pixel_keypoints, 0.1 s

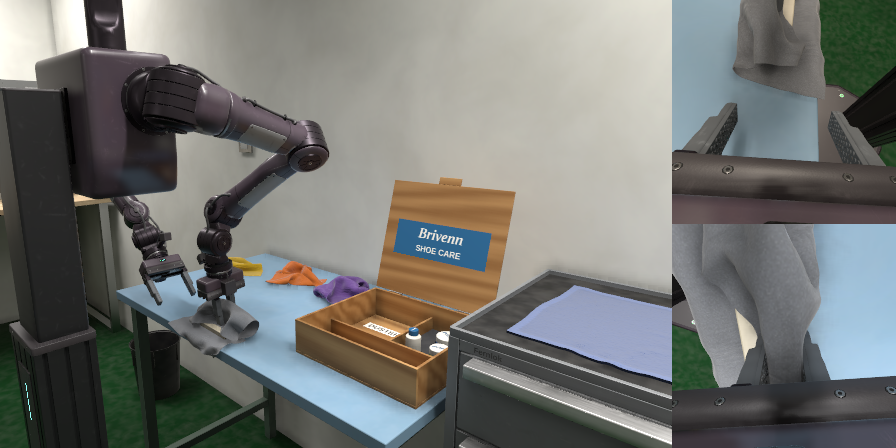R -283 242 1232, 7 96 28, 69 -25 68, 26. L -447 200 1335, 54 76 -36, -69 15 -70, 90. Base. Camera 523, 0 -98 -21

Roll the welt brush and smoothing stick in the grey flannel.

R385574503385641505397634500 L323554500 B500500500
